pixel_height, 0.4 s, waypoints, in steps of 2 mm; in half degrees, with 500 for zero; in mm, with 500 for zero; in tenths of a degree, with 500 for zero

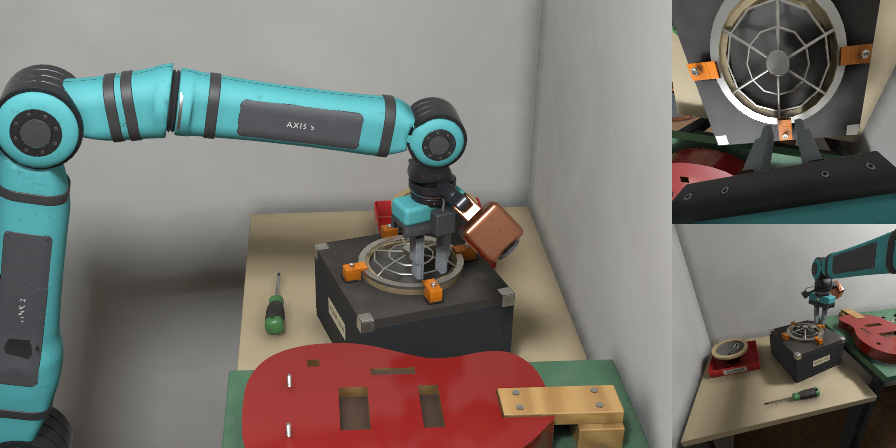R 129 867 1478, -1 100 0, 91 1 42, 30. Base. Camera 1814, -1 47 88, 100 2 0

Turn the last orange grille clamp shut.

R405221483500395500500 B500500500
